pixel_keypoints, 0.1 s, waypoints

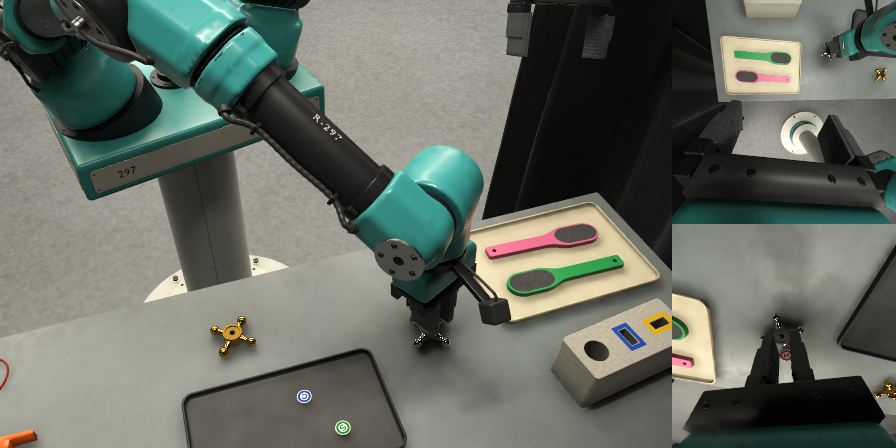R 121 112 782, 7 76 64, -73 48 -49, 17. L 274 -219 775, -3 95 31, -98 3 -19, 94. Camera 681, 0 -71 -70

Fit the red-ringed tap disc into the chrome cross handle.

R608542506609633507592654510 L732109500
